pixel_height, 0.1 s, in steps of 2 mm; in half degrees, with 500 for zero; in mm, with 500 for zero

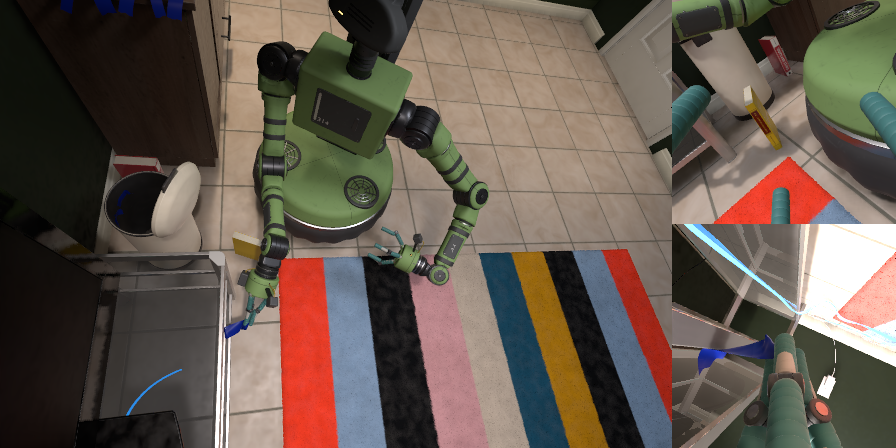R -35 1023 128, -25 55 -79, 57 75 34, 3. L 346 1007 389, -89 7 45, 44 -5 89, 102. Camera 1318, 19 90 39, 98 -21 0

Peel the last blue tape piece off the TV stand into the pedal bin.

R255317158501514473497 L374241155
